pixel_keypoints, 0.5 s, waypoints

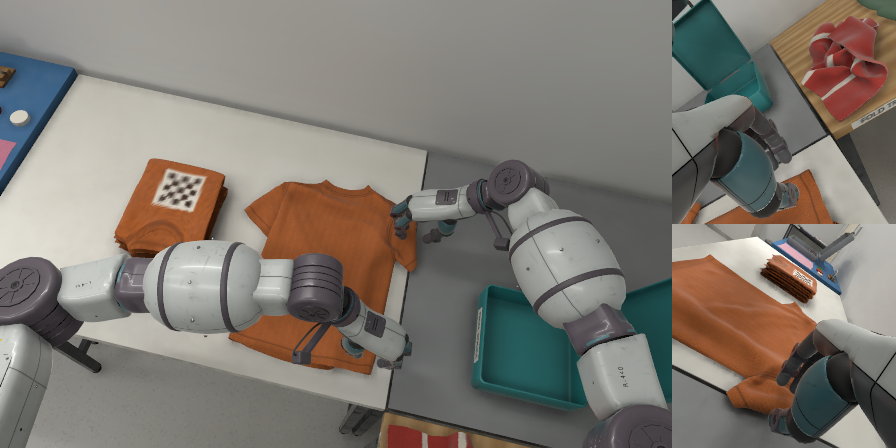R 170 21 1066, -15 45 88, -95 -30 -1, 32, tips 21 32 153, 30 84 155, 6 84 154. L 65 244 936, -6 48 88, -98 -21 4, 28, tips 21 -34 153, 30 -82 154, 6 -83 154. Base. Camera 986, 7 -47 -88

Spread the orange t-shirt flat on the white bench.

R593484528t500500500i500499500m500500500 L540674530522696527543703527t500500500i500500500m500500499
